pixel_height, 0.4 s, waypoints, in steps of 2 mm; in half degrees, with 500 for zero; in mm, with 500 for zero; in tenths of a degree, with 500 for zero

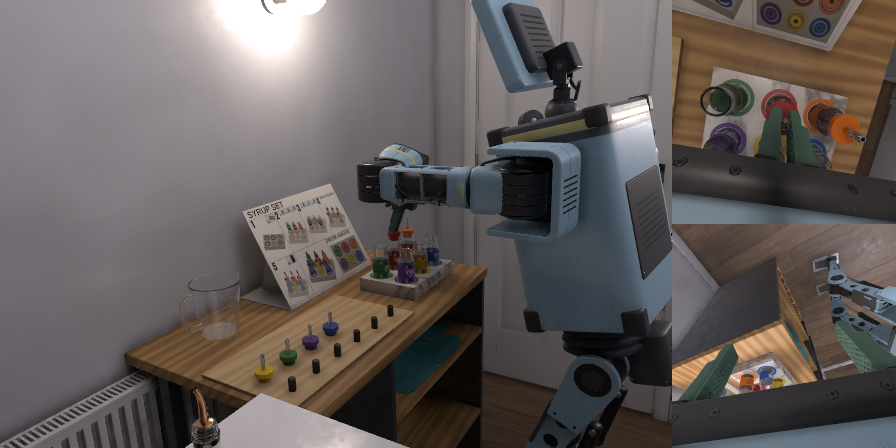R 569 375 1737, -18 97 -17, 69 0 -73, 110. L 149 445 1592, -27 94 19, 57 0 82, 8. Base. Camera 1470, -1 26 97, 100 5 0

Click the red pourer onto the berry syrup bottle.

R519186548 L393230507500500500492
